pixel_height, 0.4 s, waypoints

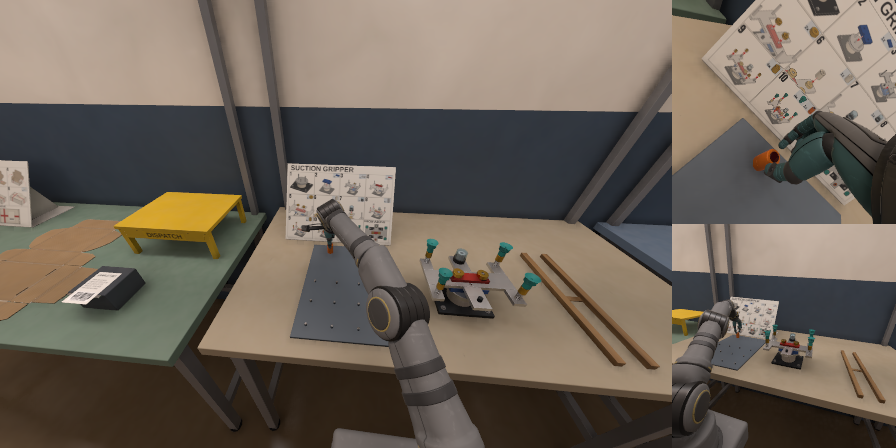R -19 516 633, 0 100 -1, 9 1 100, 15, tips 13 20 105, 13 59 105, 5 36 62. Base. Camera 563, 0 57 82, 100 0 0

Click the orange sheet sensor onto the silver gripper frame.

R329245027500500500485t501515496i501487497m500500498 B500500500
